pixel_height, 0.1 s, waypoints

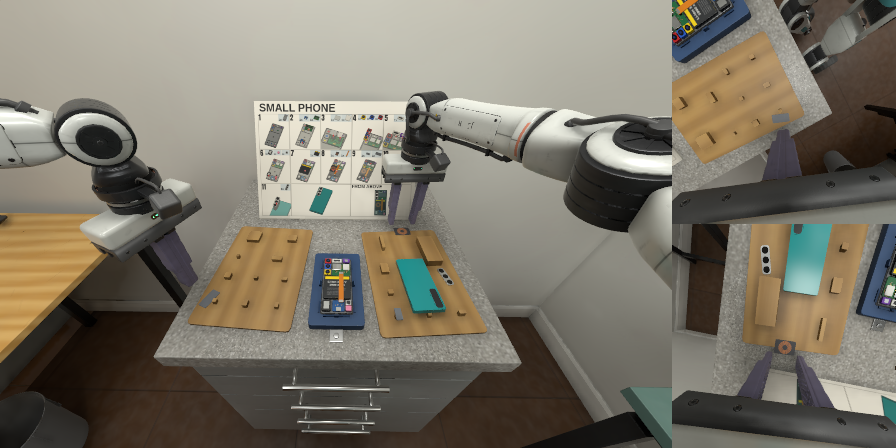R 168 386 481, 0 100 0, -100 0 -5, 43. L -268 353 271, -1 100 0, -39 0 -92, 0. Base. Head 0 40. Camera 419, 0 64 76, 100 0 0

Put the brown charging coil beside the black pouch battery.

R401219029500500499500 L187276066500500500501 B500500500 E501500
